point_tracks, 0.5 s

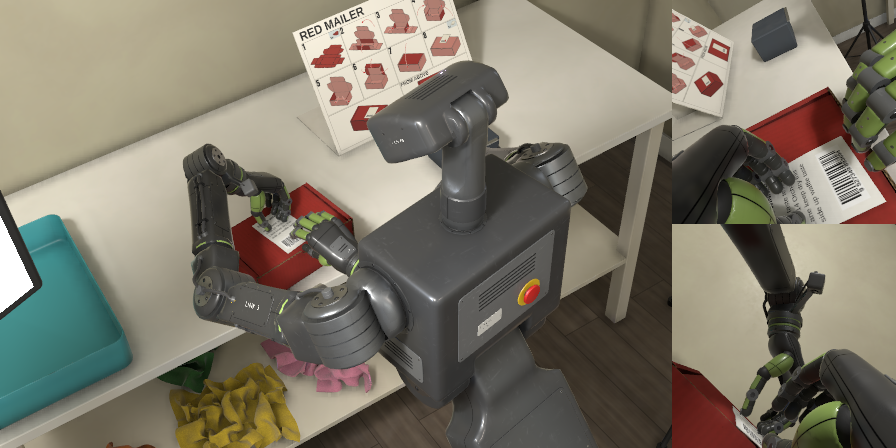R -66 33 1820, -52 -9 85, -53 -74 -41, 20, tips 15 29 124, 21 64 125, 4 64 125, -13 65 122, -27 67 109. L -125 -7 1887, 18 78 59, -71 52 -47, 24, tips 15 -28 124, 21 -66 125, 4 -66 125, -13 -68 122, -27 -69 109. Base. Camera 1391, -9 -71 -69
0: (333.2, 246.7, 1.718)
1: (306.8, 247.3, 1.828)
2: (295.7, 232.1, 1.811)
3: (0.015, 0.029, 0.124)
4: (0.021, 0.064, 0.125)
5: (0.004, 0.064, 0.125)
6: (-0.013, 0.065, 0.122)
7: (-0.027, 0.067, 0.109)
10: (260.0, 171.5, 1.816)
11: (265.7, 225.2, 1.877)
12: (281.6, 214.0, 1.898)
13: (0.015, -0.028, 0.124)
14: (0.021, -0.066, 0.125)
15: (0.004, -0.066, 0.125)
16: (-0.013, -0.068, 0.122)
17: (-0.027, -0.069, 0.109)
base: (0.000, 0.000, 0.000)

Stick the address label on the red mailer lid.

0: (333.8, 246.7, 1.717)
1: (307.4, 247.4, 1.827)
2: (296.2, 232.2, 1.811)
4: (0.021, 0.065, 0.125)
10: (260.9, 175.2, 1.824)
11: (265.5, 229.9, 1.882)
12: (283.1, 217.8, 1.905)
14: (0.021, -0.067, 0.125)
15: (0.003, -0.076, 0.128)
16: (-0.013, -0.074, 0.124)
17: (-0.027, -0.070, 0.109)
